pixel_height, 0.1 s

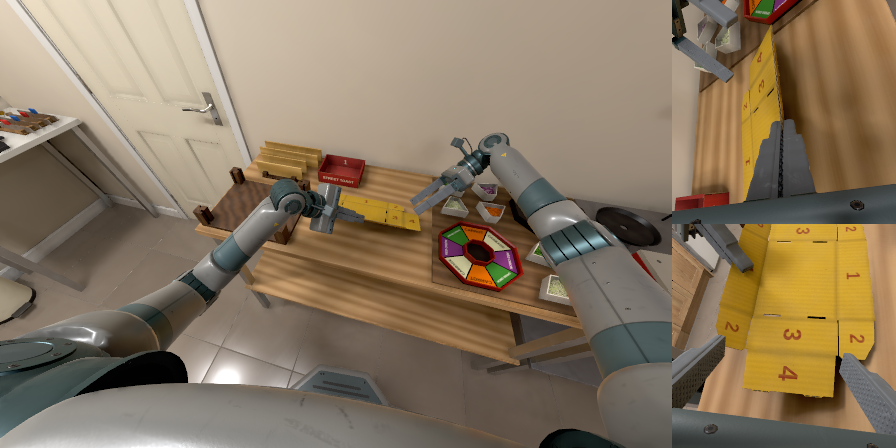R 262 528 510, -73 65 -22, 22 54 81, 128. L 72 533 457, 72 63 29, -21 59 -78, 1. Base. Camera 626, 0 78 63, 100 0 0

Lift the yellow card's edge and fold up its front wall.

R405198103513500498500 L357221077463501506499 B500500500
